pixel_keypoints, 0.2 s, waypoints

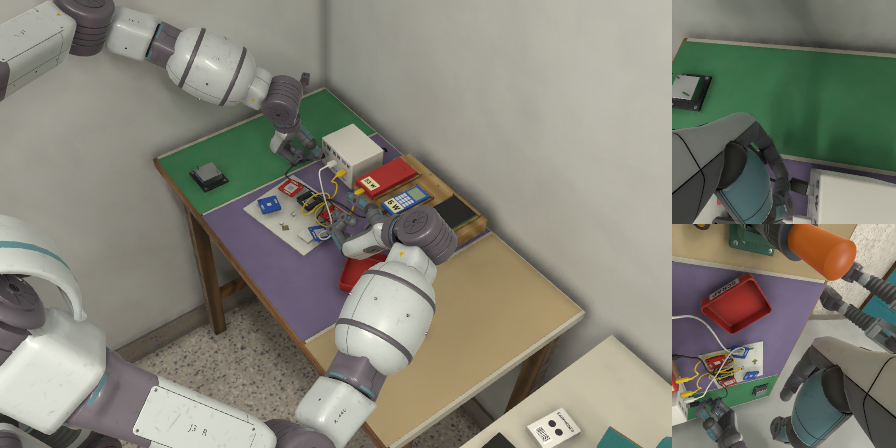R 19 -32 1419, -39 -64 66, -60 72 35, 12, tips 21 35 153, 23 81 155, 9 54 93. L -59 -158 1765, 63 53 57, 73 -16 -66, 0, tips 25 -48 134, 28 -64 136, 9 -56 77. Base. Camera 1234, 1 -68 -74

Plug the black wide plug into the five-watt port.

R533534500514465499503485501t500500500i500500500m500500500 L444363500480403499472407502t501490495i502510494m500500500 B500500500
